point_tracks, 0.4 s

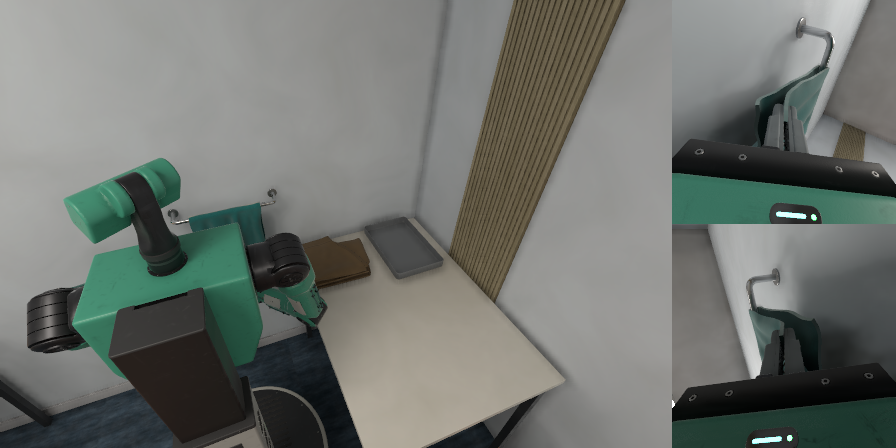R -323 109 1434, 1 -99 -13, -29 -13 95, 3. L -551 161 1379, -7 -99 -15, 30 13 -94, 3. Base. Camera 1080, -2 -79 -62
0: (262.2, 274.1, 1.450)
1: (262.0, 248.2, 1.423)
2: (261.6, 247.1, 1.445)
10: (208.7, 287.8, 1.397)
11: (204.9, 261.5, 1.368)
12: (205.3, 260.2, 1.390)
base: (0.000, 0.000, 0.000)

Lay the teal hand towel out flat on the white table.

0: (262.6, 274.1, 1.436)
1: (262.1, 247.8, 1.412)
2: (261.8, 246.9, 1.435)
10: (208.3, 288.1, 1.382)
11: (204.4, 261.1, 1.358)
12: (204.9, 260.1, 1.377)
